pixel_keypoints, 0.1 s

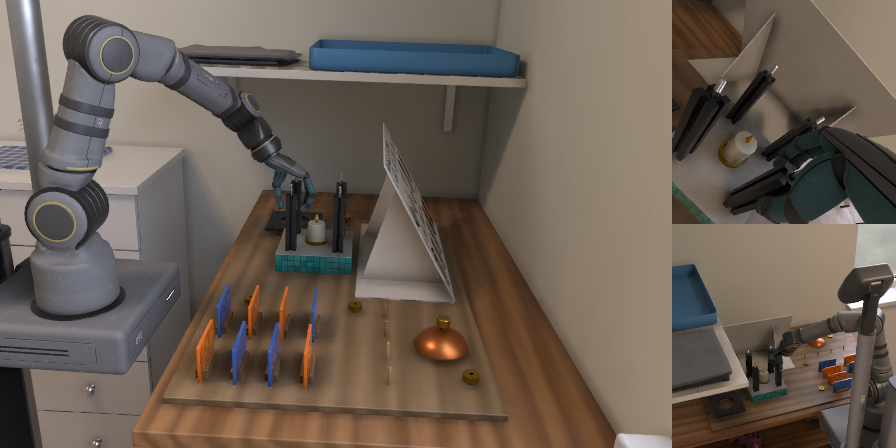R -90 -40 1259, -5 93 36, 100 6 -1, 32, tips 13 17 105, 20 61 105, 5 61 105. Base. Camera 1344, 3 -94 -34

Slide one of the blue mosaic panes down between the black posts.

R457385500442468500469471500t500498500i500502500m500502500
